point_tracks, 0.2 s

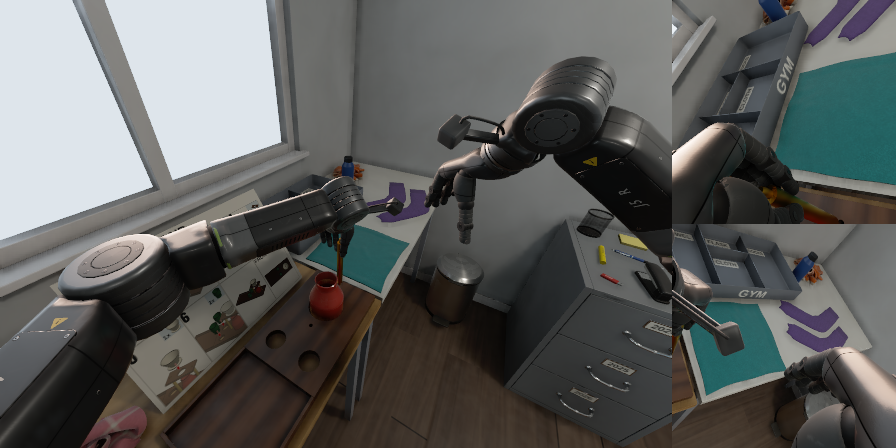R 197 -12 447, -1 83 55, -14 -55 82, 96, tips 15 -12 123, 21 106 124, 4 106 125, -13 107 122, -28 104 102. L 15 64 625, 1 82 57, 13 57 -81, 7, tips 16 -37 125, 21 -59 126, 4 -60 126, -12 -73 122, -28 -75 109. Base. Camera 1350, 1 -83 -56
0: (465.6, 149.2, 0.380)
1: (463.9, 235.2, 0.399)
2: (430.5, 200.7, 0.494)
3: (0.015, -0.012, 0.123)
4: (0.021, 0.106, 0.124)
5: (0.004, 0.106, 0.125)
6: (-0.013, 0.107, 0.122)
7: (-0.028, 0.104, 0.102)
10: (341.5, 207.5, 0.556)
11: (341.9, 252.2, 0.614)
12: (340.3, 245.1, 0.636)
13: (0.016, -0.037, 0.125)
14: (0.021, -0.059, 0.126)
15: (0.004, -0.060, 0.126)
16: (-0.012, -0.073, 0.122)
17: (-0.028, -0.075, 0.109)
base: (0.000, 0.000, 0.000)

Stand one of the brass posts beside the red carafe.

10: (341.4, 207.8, 0.557)
11: (341.6, 251.4, 0.618)
12: (340.4, 246.2, 0.634)
13: (0.015, -0.052, 0.120)
14: (0.020, -0.054, 0.125)
15: (0.004, -0.052, 0.122)
17: (-0.028, -0.076, 0.110)
